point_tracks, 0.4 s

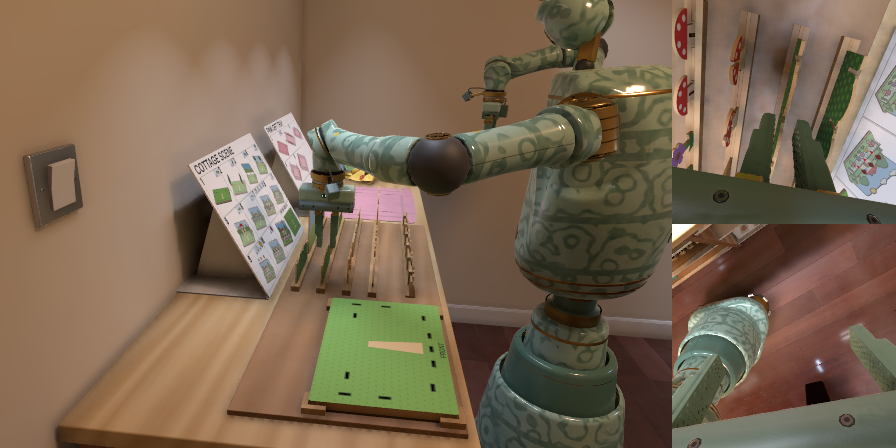R 477 -259 1523, -3 95 32, 39 -29 88, 110. L -21 36 1034, -3 94 33, -99 -6 9, 17. Base. Camera 461, 3 -95 -32
0: (492.4, 100.9, 1.485)
1: (485.0, 143.3, 1.466)
2: (489.8, 137.6, 1.580)
10: (326.7, 185.4, 0.994)
11: (316.6, 239.6, 1.035)
12: (334.0, 240.7, 1.032)
base: (0.000, 0.000, 0.000)

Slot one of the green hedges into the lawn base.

0: (492.4, 101.0, 1.485)
1: (485.0, 143.3, 1.466)
2: (489.8, 137.6, 1.580)
10: (326.9, 191.2, 1.000)
11: (316.6, 245.0, 1.040)
12: (333.9, 246.2, 1.037)
